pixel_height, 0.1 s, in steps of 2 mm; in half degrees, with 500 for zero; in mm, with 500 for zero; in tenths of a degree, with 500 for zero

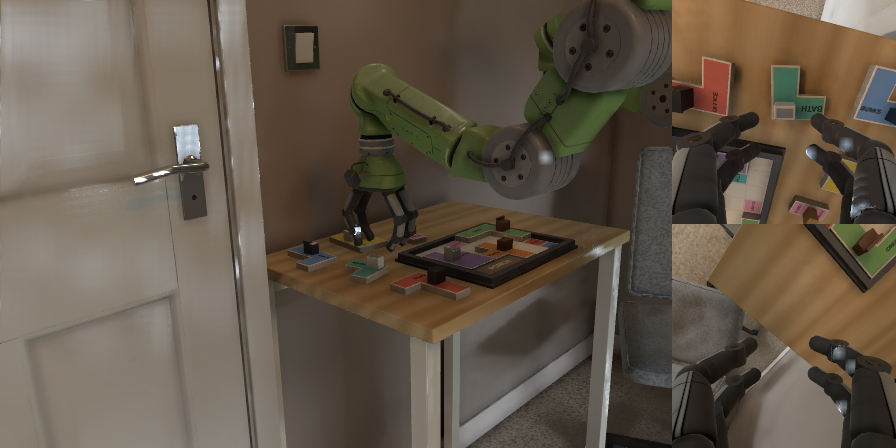R 461 222 1286, 0 100 0, -100 0 9, 52, tips 19 -34 147, 18 34 146, -18 34 147, -18 -34 147. L 64 302 1002, 1 100 0, -80 1 60, 51, tips 18 34 147, 18 -33 146, -18 -33 146, -18 33 146. Base. Camera 1162, -1 26 97, 100 5 0

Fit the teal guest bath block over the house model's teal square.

R551157470500500500501t500500500i500501500m500500500r500500500 L379245423500499501482t500489500i500511500m500511500r500489500 B500500500
